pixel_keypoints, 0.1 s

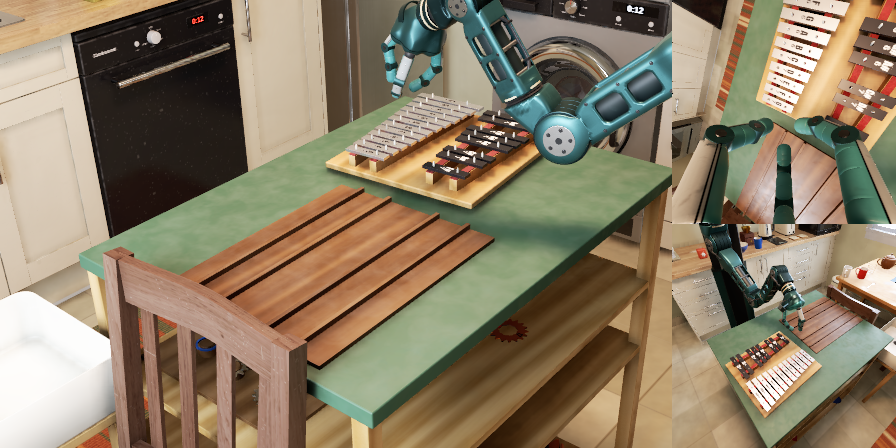R 119 -253 1689, -22 66 72, 63 66 -41, 30, tips 0 -23 152, 20 12 153, -21 12 152. Base. Camera 802, -5 -87 -48

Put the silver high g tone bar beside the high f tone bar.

R588211497559278498580304497t500500500i500500500m500500500 B500500500
